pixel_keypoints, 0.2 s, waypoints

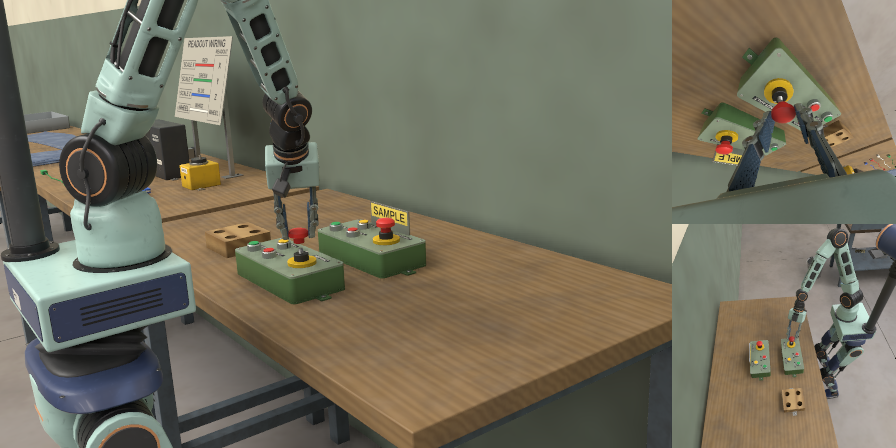R -74 6 1458, 3 73 68, -100 7 -4, 38. Base. Camera 522, -7 -96 -27

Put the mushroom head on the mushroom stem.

R457435501474504501447507501 B500500500
